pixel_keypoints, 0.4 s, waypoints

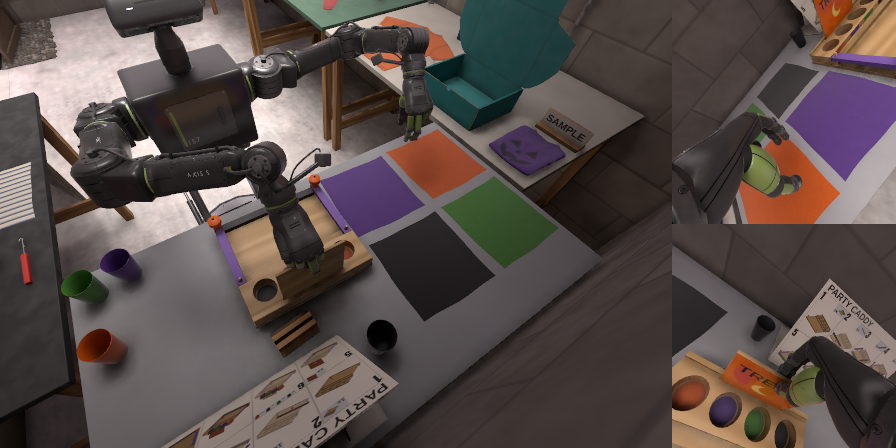R -50 75 621, 3 58 82, 49 70 -51, 0, tips 14 38 125, 21 53 126, 6 54 125, -10 43 56, -22 42 51. L 206 -281 893, -2 56 83, -21 -81 54, 56, tips 15 -11 125, 24 -82 125, 6 -82 125, -10 -41 66, -21 -39 60. Base. Camera 725, 1 -56 -83

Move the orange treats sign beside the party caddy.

R468507511474550507477559512t503522491i499485494m499491496r500499500l501500500 L577302500564346497571368503t500500500i500500500m500500500r500500500l500500500 B500500500
